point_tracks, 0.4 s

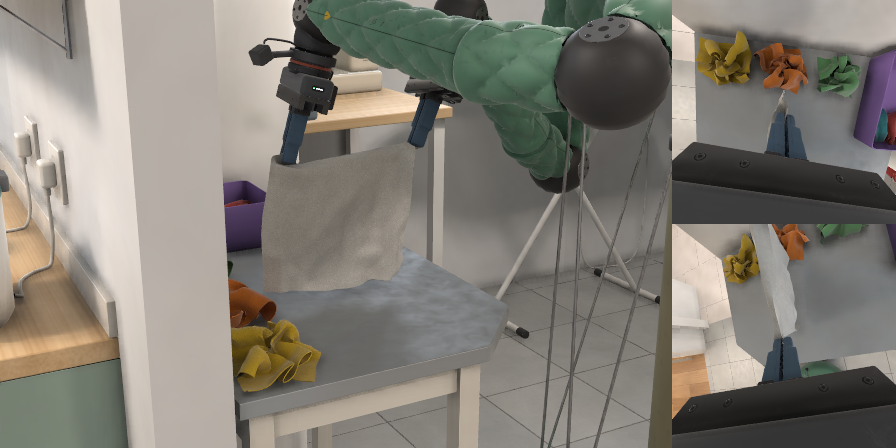R 128 -134 1517, -33 94 -8, -42 -7 90, 2. L -69 -103 1424, -25 95 20, -33 -28 90, 2. Base. Camera 560, -2 -96 -30
0: (441.2, 66.7, 1.527)
1: (419.8, 137.5, 1.507)
2: (413.0, 137.6, 1.526)
10: (307.4, 73.1, 1.400)
11: (285.8, 151.4, 1.434)
12: (290.0, 154.5, 1.414)
base: (0.000, 0.000, 0.000)

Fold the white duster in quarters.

0: (457.1, 95.0, 1.494)
1: (436.3, 169.2, 1.483)
2: (429.6, 168.2, 1.501)
10: (318.2, 105.3, 1.374)
11: (299.0, 185.0, 1.408)
12: (303.5, 188.3, 1.390)
